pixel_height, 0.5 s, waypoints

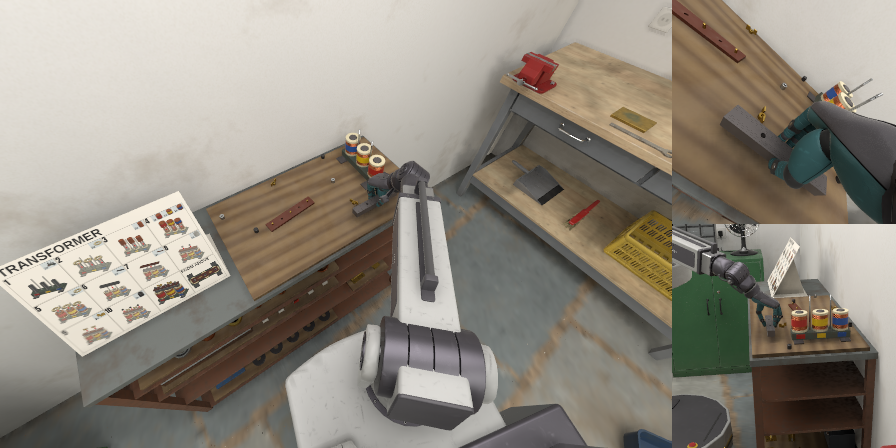R 139 783 643, 0 100 0, -59 0 80, 22, tips 17 28 122, 22 65 123, 4 65 123, -12 64 119, -28 61 108. Base. Camera 837, 0 82 57, 100 0 0

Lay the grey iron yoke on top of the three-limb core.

R374170140500561500485t501531486i499482495m500490496r501495499l500499500 B500500500
